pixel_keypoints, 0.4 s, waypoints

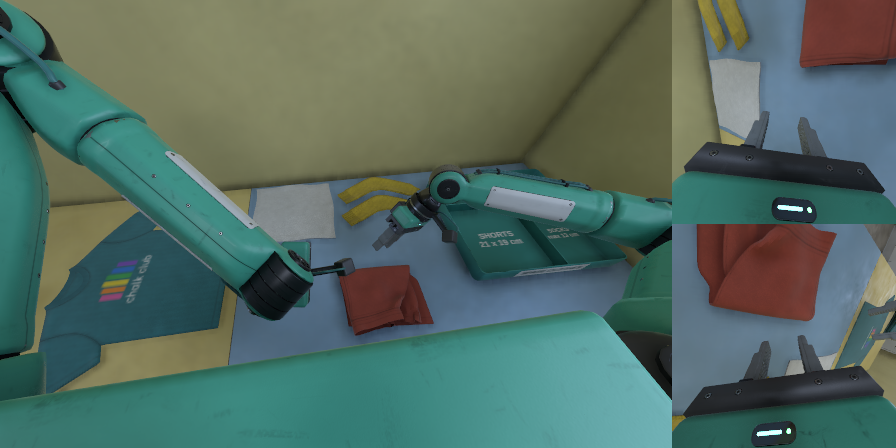R 123 52 582, -53 65 54, -68 6 -73, 41. L -69 98 503, 3 10 99, -1 100 -10, 43. Base. Head -8 52. Camera 586, 0 -61 -79

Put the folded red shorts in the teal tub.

R566483471549526497537544488 L438530538451565512455524532 B500500500
